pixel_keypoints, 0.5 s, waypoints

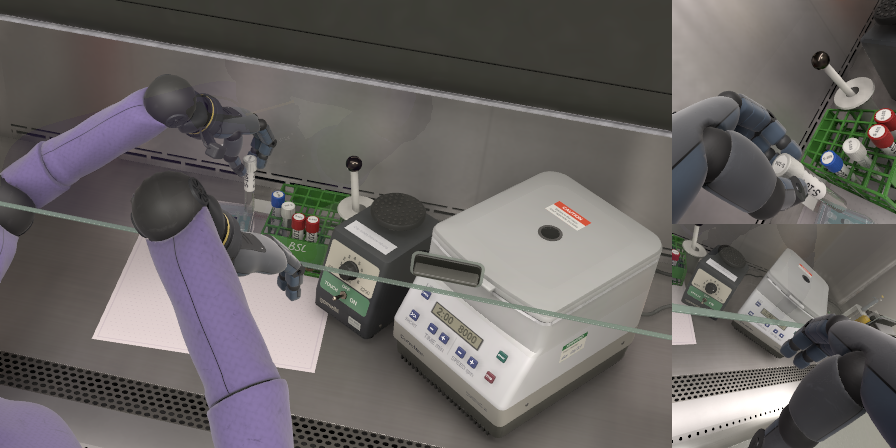R -96 83 1237, -6 78 63, 85 -29 44, 83, tips 17 -11 104, 26 92 107, 7 92 107. L -131 -93 1698, 8 68 73, -72 54 -43, 13, tips 17 -24 105, 26 -53 106, 7 -53 106. Camera 1180, 6 -77 -63

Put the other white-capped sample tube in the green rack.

R414485500371633500453589500 L441292529445385530454375526t501491498i500506498m500503499
